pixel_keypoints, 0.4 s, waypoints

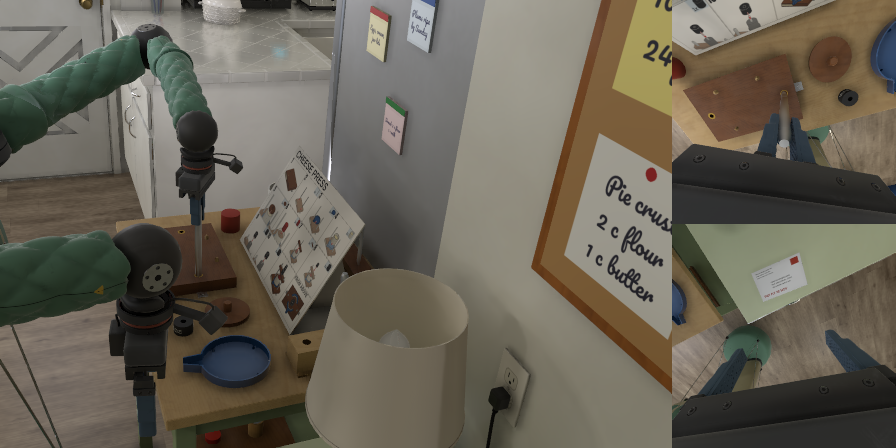R -245 224 929, -9 87 48, 17 49 -85, 110. L -313 -15 1590, -9 87 48, -16 47 -87, 16. Base. Camera 968, 9 -87 -48

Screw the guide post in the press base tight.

R311641500318703500312804500 L361417500358497495365480505
